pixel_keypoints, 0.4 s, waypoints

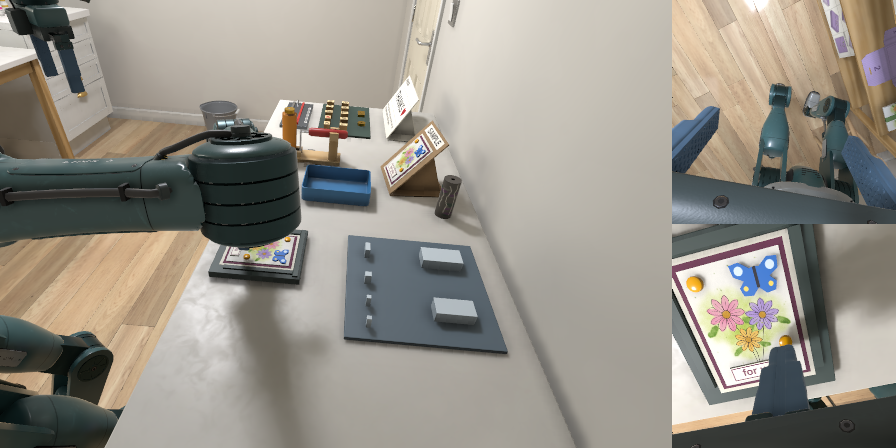R -173 35 716, -8 80 59, -5 59 -81, 0. L -509 -274 707, -7 80 60, 76 44 -49, 110. Base. Camera 524, 7 -80 -60

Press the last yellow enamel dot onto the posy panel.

R389382472401455507390489442 L202170500 B500500500
